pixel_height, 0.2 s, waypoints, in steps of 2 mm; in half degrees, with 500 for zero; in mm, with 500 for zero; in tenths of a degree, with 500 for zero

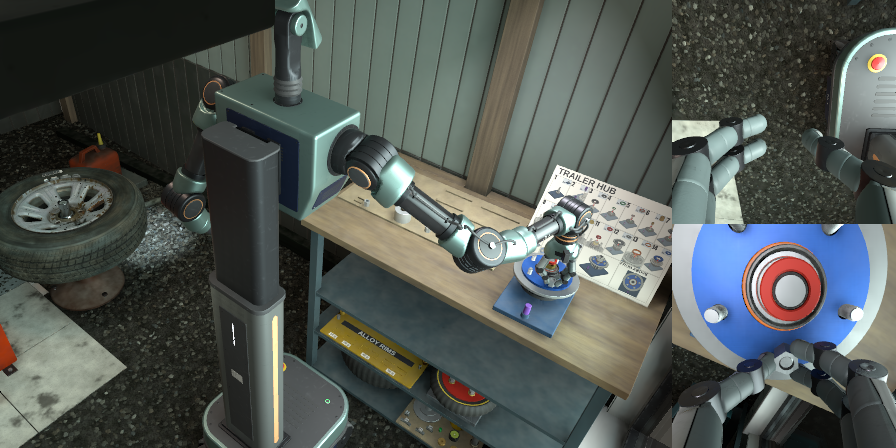R 672 1047 1126, 7 100 -1, 99 -7 -7, 9, tips 0 -14 146, 12 13 146, -12 12 146. L -307 1434 1442, -11 99 6, 73 12 -68, 30, tips 0 24 145, 12 -23 147, -12 -23 147. Base. Camera 2028, 4 62 79, 100 -6 0

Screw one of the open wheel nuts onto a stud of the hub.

R555279490500487499491t500512495i500493498m500492497 L228283297500500500501t500500500i500500500m500500500 B500500500
